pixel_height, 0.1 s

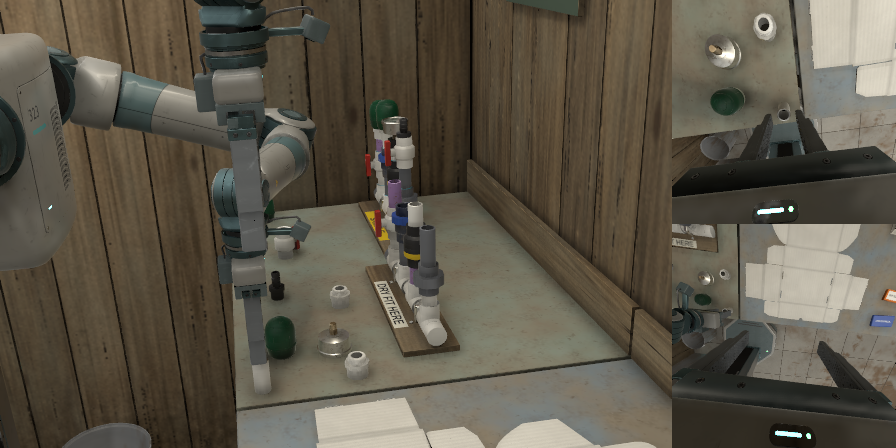R -109 286 791, 0 100 0, 11 0 -99, 128. L -161 604 1057, 0 100 0, 14 0 -99, 43. Base. Camera 682, -2 36 93, 100 6 0

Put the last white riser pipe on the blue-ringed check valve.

R252215396500500500500 L257353068 B500500500
